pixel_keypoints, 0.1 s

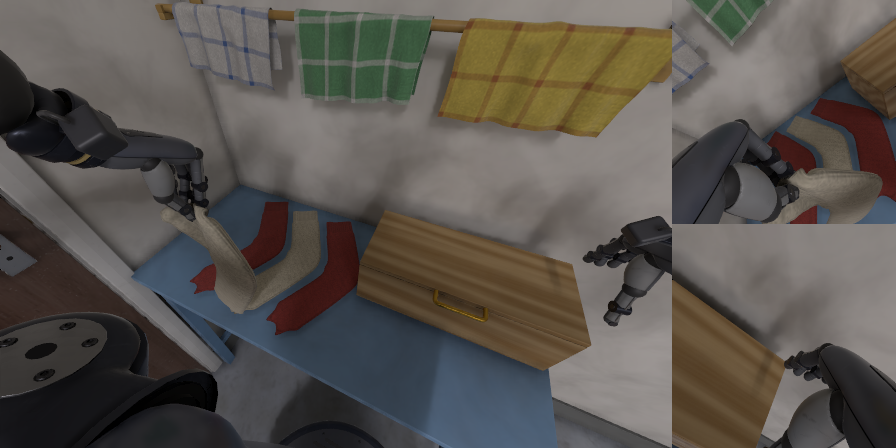R 425 97 405, 0 71 71, 42 -64 64, 96, tips 15 -12 123, 21 106 124, 4 106 125, -13 107 122, -28 104 102. L -206 -24 375, 1 71 71, -42 64 -64, 0, tips 15 -37 124, 21 -50 126, 5 -48 125, -12 -47 122, -28 -49 109. Base. Head 25 45. Camera 588, 0 -71 -71

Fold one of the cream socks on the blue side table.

L319357500t505463481i497523489m500509494r500499500l500500500 B500500500
